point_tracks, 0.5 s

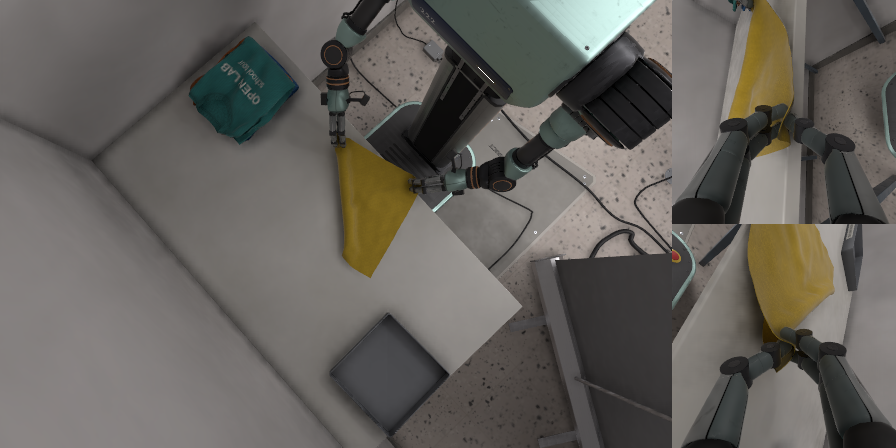R 10 -228 1302, 3 86 51, -14 51 -85, 0, tips 0 0 143, 12 4 148, -12 4 146. L 220 -111 1328, -89 7 45, 40 -31 86, 0, tips 0 8 145, 12 -3 146, -12 -3 146. Base. Camera 1322, 0 -10 -99
0: (337.3, 96.8, 1.240)
1: (339.0, 138.9, 1.310)
2: (338.0, 141.5, 1.294)
3: (0.000, 0.000, 0.143)
4: (0.012, 0.004, 0.148)
5: (-0.012, 0.004, 0.146)
10: (456.6, 178.6, 1.275)
11: (414.5, 182.7, 1.337)
12: (412.6, 184.5, 1.319)
13: (0.000, 0.008, 0.145)
14: (0.012, -0.003, 0.146)
15: (-0.012, -0.003, 0.146)
base: (0.000, 0.000, 0.000)

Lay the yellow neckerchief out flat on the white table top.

0: (337.3, 96.3, 1.238)
1: (339.0, 138.5, 1.308)
2: (338.0, 141.2, 1.291)
3: (0.000, 0.023, 0.127)
4: (0.012, -0.021, 0.133)
5: (-0.012, -0.017, 0.134)
10: (457.5, 178.4, 1.268)
11: (415.1, 182.5, 1.331)
12: (413.2, 184.2, 1.313)
13: (0.000, -0.021, 0.128)
14: (0.012, 0.019, 0.134)
15: (-0.012, 0.019, 0.134)
